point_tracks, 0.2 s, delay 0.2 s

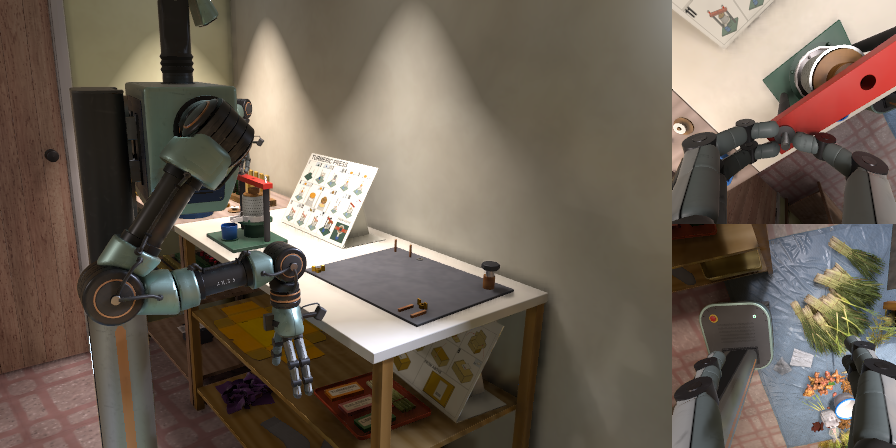R -96 301 1159, 2 98 21, 44 18 -88, 126, tips 0 -75 146, 12 74 147, -12 74 147. L -341 -181 2084, -1 96 26, -8 26 -96, 12, tips 0 17 130, 12 -13 130, -12 -11 131. Base. Camera 1426, 1 -96 -27
0: (285.3, 316.0, 1.134)
1: (275.3, 357.8, 1.224)
2: (301.7, 387.7, 1.095)
3: (0.000, -0.075, 0.146)
4: (0.012, 0.074, 0.147)
5: (-0.012, 0.074, 0.147)
10: (239.8, 140.0, 2.052)
11: (240.0, 173.9, 2.069)
12: (242.0, 172.3, 2.099)
13: (0.000, 0.017, 0.130)
14: (0.012, -0.013, 0.130)
15: (-0.012, -0.011, 0.131)
base: (0.000, 0.000, 0.000)

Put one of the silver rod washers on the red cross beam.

0: (285.3, 316.0, 1.134)
1: (275.2, 357.8, 1.224)
2: (301.6, 387.7, 1.095)
10: (239.9, 140.1, 2.053)
11: (240.3, 174.0, 2.071)
12: (242.1, 172.6, 2.098)
13: (0.000, 0.015, 0.129)
14: (0.012, -0.011, 0.130)
15: (-0.012, -0.010, 0.130)
